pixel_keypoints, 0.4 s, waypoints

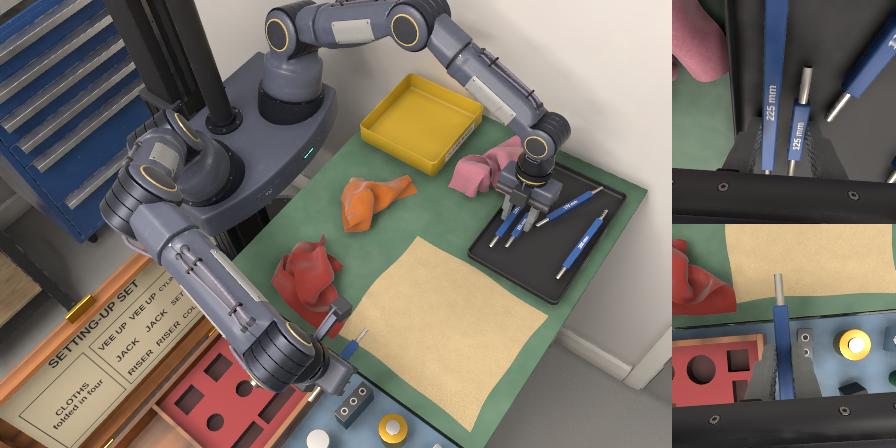R 2 221 962, 33 25 91, 78 48 -41, 13. L 375 -11 1249, 0 66 75, 78 47 -41, 40. Camera 1091, -10 -55 -83

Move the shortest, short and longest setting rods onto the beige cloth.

R473700500495699497505710503 L693429501691500502667482500
